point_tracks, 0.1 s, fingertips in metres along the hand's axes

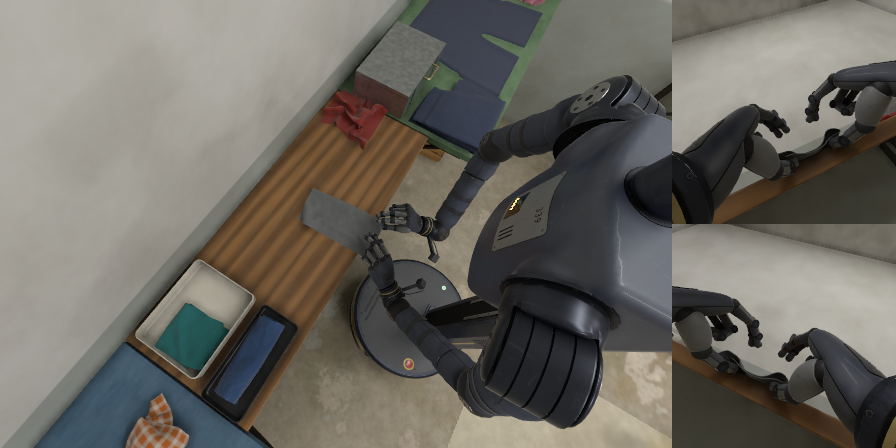R 138 -4 928, -99 0 12, -11 -38 -92, 43, tips 15 19 124, 24 76 125, 6 78 125, -10 40 65, -22 39 59. L 99 54 902, -51 -73 45, 3 51 86, 43, tips 15 -19 124, 24 -77 125, 6 -77 125, -10 -40 65, -21 -39 59. Base. Camera 876, 7 -38 -92
0: (419.5, 221.6, 0.914)
1: (379.3, 225.4, 0.957)
2: (379.9, 217.5, 0.899)
3 thumb: (0.015, 0.019, 0.124)
4 index: (0.024, 0.076, 0.125)
5 middle: (0.006, 0.078, 0.125)
6 ring: (-0.010, 0.040, 0.065)
7 little: (-0.022, 0.039, 0.059)
10: (391.7, 273.3, 0.848)
11: (367.3, 245.7, 0.929)
12: (368.7, 236.1, 0.876)
13 thumb: (0.015, -0.019, 0.124)
14 index: (0.024, -0.077, 0.125)
15 middle: (0.006, -0.077, 0.125)
16 ring: (-0.010, -0.040, 0.065)
17 little: (-0.021, -0.039, 0.059)
base: (0.000, 0.000, 0.000)

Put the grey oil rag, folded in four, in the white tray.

0: (419.6, 220.8, 0.912)
1: (379.4, 224.3, 0.951)
2: (379.9, 217.1, 0.900)
3 thumb: (0.015, 0.021, 0.124)
4 index: (0.024, 0.071, 0.125)
5 middle: (0.006, 0.074, 0.125)
6 ring: (-0.010, 0.040, 0.066)
7 little: (-0.021, 0.039, 0.059)
10: (391.6, 273.2, 0.845)
11: (367.1, 244.8, 0.922)
12: (368.4, 236.5, 0.875)
13 thumb: (0.015, -0.028, 0.122)
14 index: (0.024, -0.072, 0.124)
15 middle: (0.006, -0.072, 0.124)
16 ring: (-0.010, -0.041, 0.064)
17 little: (-0.021, -0.039, 0.058)
